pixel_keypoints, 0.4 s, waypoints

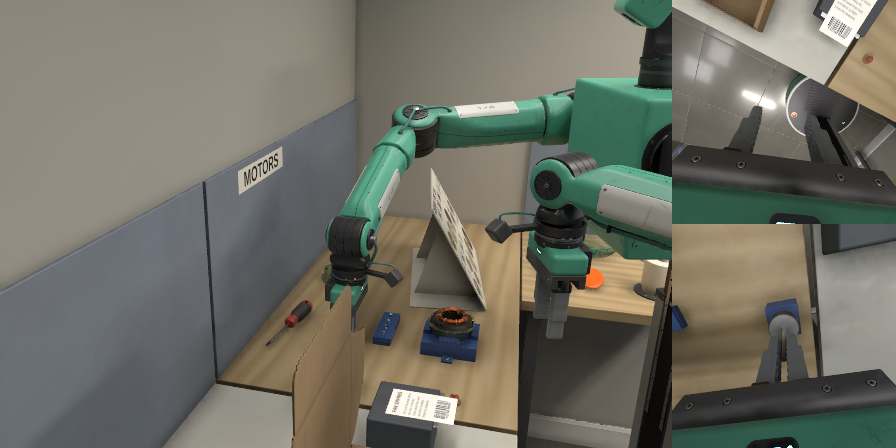R 26 220 1237, 0 95 32, -27 31 -91, 8. L 306 139 913, -1 95 32, -1 -32 95, 51. Base. Camera 1563, 0 -95 -32

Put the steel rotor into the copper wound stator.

R522541496522623493519630499 L719525500 B500500500
